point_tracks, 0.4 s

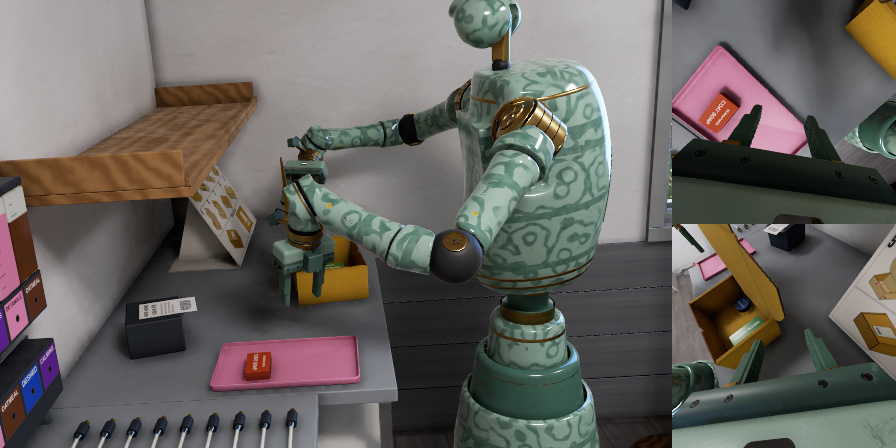R -107 -62 1890, -26 82 -51, -92 -5 38, 57. L -68 137 1394, -7 87 48, 84 -20 50, 60. Base. Camera 648, -6 -95 -29
0: (307.1, 164.4, 1.952)
1: (307.7, 200.1, 1.875)
2: (281.7, 199.0, 1.905)
10: (303.4, 240.3, 1.336)
11: (317.7, 287.9, 1.414)
12: (282.3, 298.3, 1.374)
base: (0.000, 0.000, 0.000)

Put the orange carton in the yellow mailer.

0: (307.2, 164.5, 1.952)
1: (307.8, 200.2, 1.876)
2: (281.7, 199.2, 1.905)
10: (259.4, 267.2, 1.248)
11: (283.3, 318.3, 1.318)
12: (241.1, 324.5, 1.301)
